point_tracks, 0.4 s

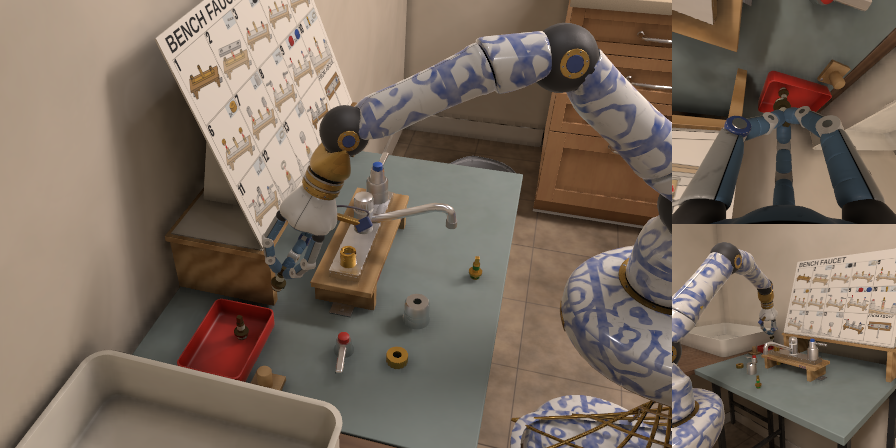R -81 70 1104, -37 81 45, -37 31 -88, 2, tips 0 -6 145, 8 3 146, -11 6 145. Base. Camera 871, -2 -79 -61
0: (311.5, 204.8, 1.051)
1: (287.7, 263.7, 1.114)
2: (281.7, 268.7, 1.095)
3: (0.000, -0.006, 0.145)
4: (0.008, 0.003, 0.146)
5: (-0.011, 0.006, 0.145)
base: (0.000, 0.000, 0.000)

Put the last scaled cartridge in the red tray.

0: (268.9, 249.5, 1.025)
1: (241.9, 304.8, 1.088)
2: (234.6, 309.2, 1.071)
3: (0.000, 0.000, 0.142)
4: (-0.006, -0.002, 0.138)
5: (0.002, 0.001, 0.139)
